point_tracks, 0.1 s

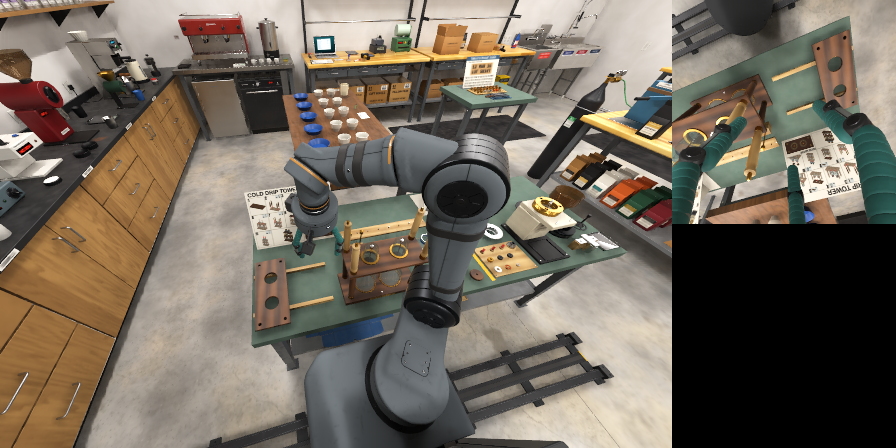R -48 59 644, -2 52 85, -82 48 -31, 98. Base. Camera 952, 0 -68 -73
0: (315.8, 221.6, 0.542)
1: (335.1, 233.4, 0.662)
2: (300.3, 254.3, 0.626)
base: (0.000, 0.000, 0.000)

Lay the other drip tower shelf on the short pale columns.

0: (309.6, 217.8, 0.538)
1: (330.5, 231.0, 0.658)
2: (294.6, 251.1, 0.622)
